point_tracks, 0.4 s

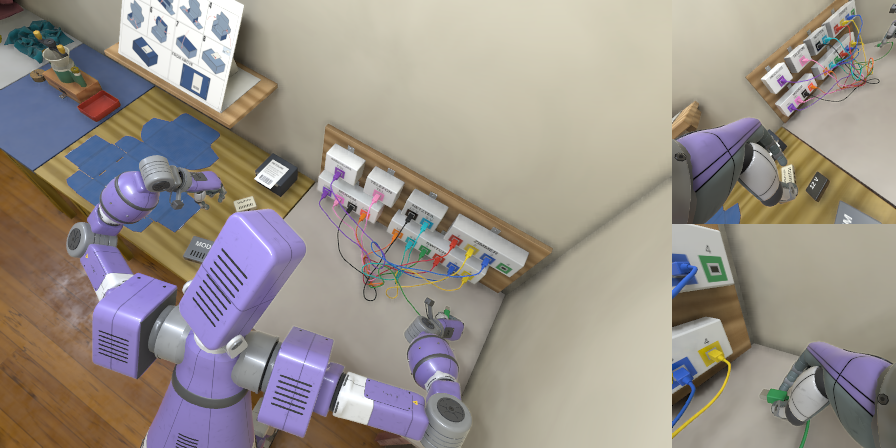R 358 299 1259, 11 -10 99, 94 32 -7, 5, tips 16 32 124, 16 60 125, 7 45 64, -10 43 56. L -360 -63 1144, -9 50 86, -79 49 -37, 15, tips 15 -25 124, 15 -68 125, 6 -43 75, -10 -40 67. Base. Camera 1251, 10 -50 -86
0: (452.8, 329.1, 1.140)
1: (442.0, 314.2, 1.260)
2: (449.4, 316.8, 1.258)
3: (0.016, 0.032, 0.124)
4: (0.016, 0.060, 0.125)
5: (0.007, 0.045, 0.064)
6: (-0.010, 0.043, 0.056)
10: (204.5, 176.7, 1.041)
11: (206.9, 204.3, 1.137)
12: (217.8, 198.7, 1.150)
13: (0.015, -0.025, 0.124)
14: (0.015, -0.068, 0.125)
15: (0.006, -0.043, 0.075)
16: (-0.010, -0.040, 0.067)
base: (0.000, 0.000, 0.000)

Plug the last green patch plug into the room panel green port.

0: (454.1, 328.0, 1.135)
1: (444.1, 313.5, 1.254)
2: (450.1, 315.6, 1.253)
3: (0.017, 0.039, 0.122)
4: (0.017, 0.054, 0.123)
10: (204.6, 176.7, 1.041)
11: (206.9, 204.3, 1.137)
12: (217.9, 198.6, 1.151)
13: (0.015, -0.025, 0.125)
14: (0.016, -0.068, 0.126)
15: (0.006, -0.043, 0.074)
